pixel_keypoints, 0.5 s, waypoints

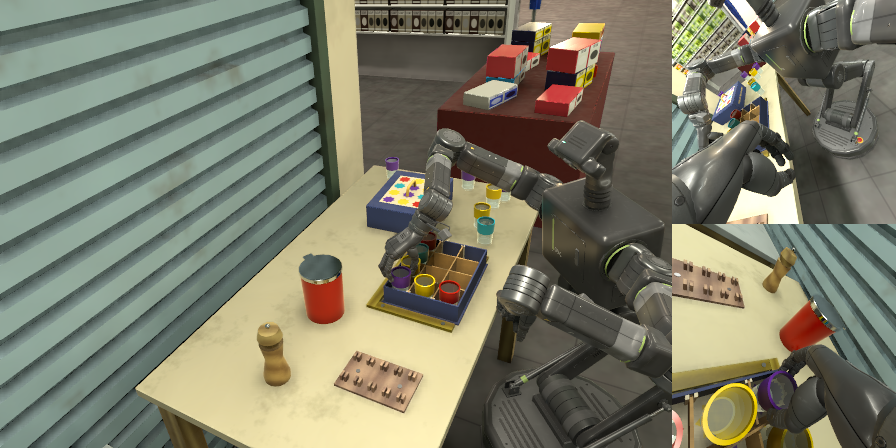R 184 141 1424, 6 83 55, -96 20 -20, 50, tips 15 13 125, 24 78 125, 6 78 125, -10 43 56, -22 42 51. L 391 228 1061, 8 85 53, -30 52 -80, 10, tips 14 -35 124, 24 -59 125, 6 -59 125, -10 -40 66, -22 -39 60. Base. Camera 970, -8 -85 -52

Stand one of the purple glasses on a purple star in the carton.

R563524503572573501555579503t500509499i500496500m500495499r500500500l500500500 L689593500682667498682650503t500500500i500500500m501500500r500500500l500500500 B500500500
